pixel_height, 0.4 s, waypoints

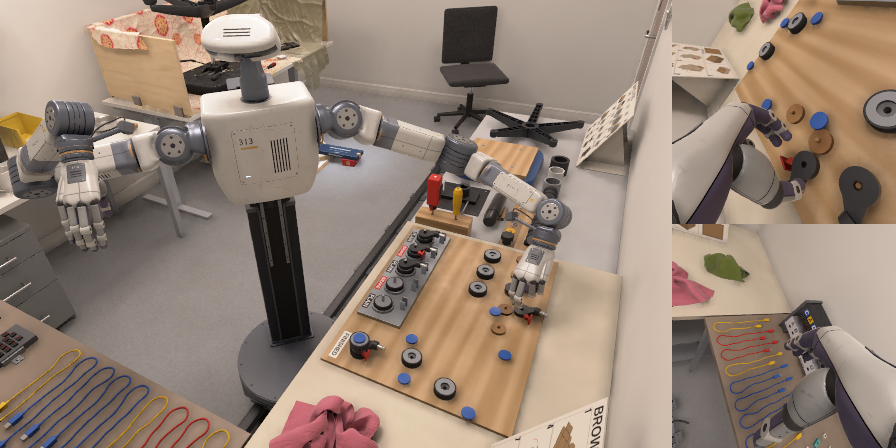R -503 543 789, 0 100 0, 25 0 -97, 96, tips 15 -12 123, 21 106 124, 4 106 125, -13 107 122, -28 104 102. L 438 890 897, 7 99 -7, 68 0 74, 48, tips 15 -15 124, 24 -78 125, 7 -79 125, -10 -40 66, -21 -39 59. Base. Camera 959, -3 58 81, 100 5 0

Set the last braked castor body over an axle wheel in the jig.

R103226416 L522306031502501499501t500500500m500500500r500500500l500500500 B500500500
